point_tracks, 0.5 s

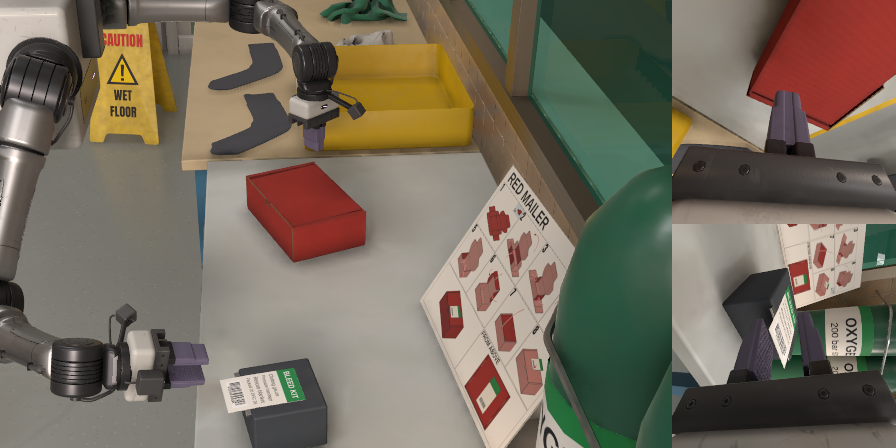R -207 208 1486, 93 3 37, 22 -85 -48, 28. L -45 -166 2040, -2 87 49, -68 35 -64, 0. Camera 1827, 1 -87 -50
0: (113.8, 365.4, 1.442)
1: (193.2, 376.0, 1.498)
2: (198.1, 350.9, 1.475)
10: (313.4, 86.1, 1.981)
11: (309.4, 142.8, 2.033)
12: (316.3, 139.9, 2.046)

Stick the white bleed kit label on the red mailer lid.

0: (116.5, 414.6, 1.431)
1: (201.2, 413.4, 1.471)
2: (199.3, 387.9, 1.447)
10: (313.7, 86.0, 1.980)
11: (309.6, 142.8, 2.033)
12: (316.6, 139.8, 2.046)
